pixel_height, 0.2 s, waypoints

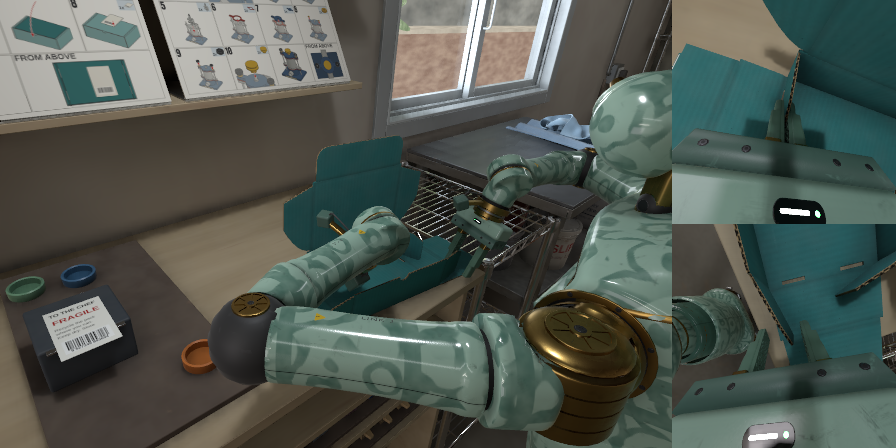R 288 494 760, -34 94 -11, -55 -10 83, 44. L 1 492 674, -41 79 46, 75 0 67, 2. Base. Camera 521, 2 47 88, 100 -5 0

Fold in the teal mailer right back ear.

R452260027497498500499 L325284023497501498498 B500501500
